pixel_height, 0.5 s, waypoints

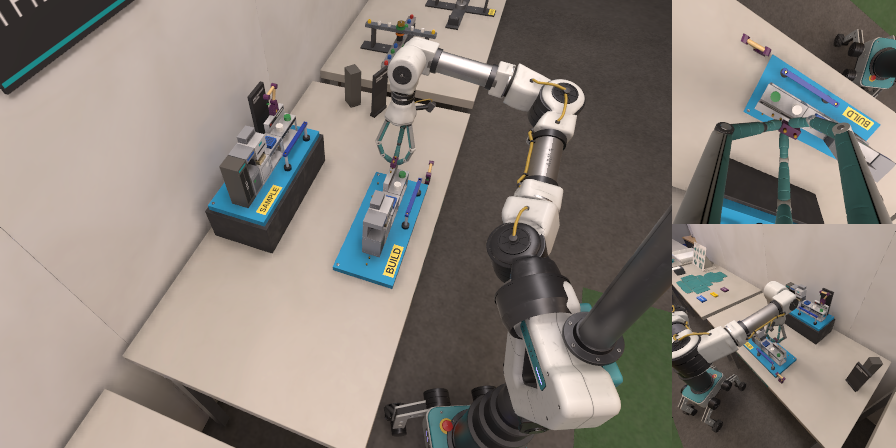R 145 898 913, -2 100 -4, -35 -5 -93, 12, tips 0 -10 198, 12 7 199, -11 6 199. Base. Camera 1084, -2 80 60, 100 3 0

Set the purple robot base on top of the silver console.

R393161153502501501488t500510496i480492492m521492491 B500500500
